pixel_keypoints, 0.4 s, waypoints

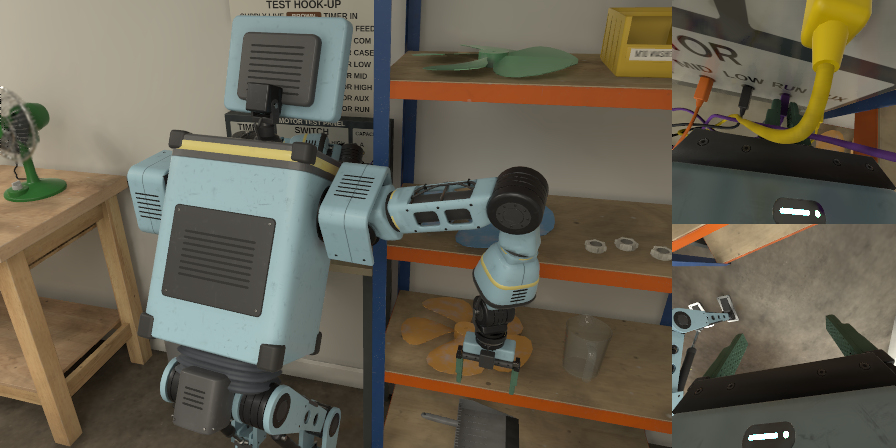R 353 374 1257, 3 90 43, 93 13 -35, 110. L 87 -115 1763, 21 38 90, 96 10 -27, 11. Base. Camera 1611, -3 -90 -44

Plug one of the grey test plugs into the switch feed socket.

R652673500620724500676744499 L517414479530441479517440481 B500501500
